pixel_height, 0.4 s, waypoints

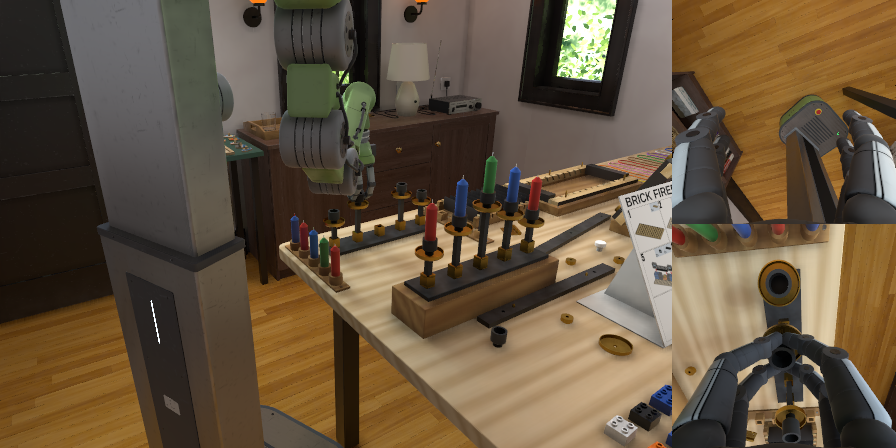R 51 449 1241, 0 100 0, -45 0 89, 0, tips 19 -8 145, 18 4 145, -18 7 146, -18 -10 146. L -549 471 1264, 0 100 0, 99 0 16, 126, tips 18 74 147, 18 -74 147, -18 -74 147, -18 74 147. Base. Camera 599, -1 40 92, 100 2 0

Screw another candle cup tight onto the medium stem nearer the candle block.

R357194150500610499501t499508496i500486493m500484492r500516493 L142202127 B500500500
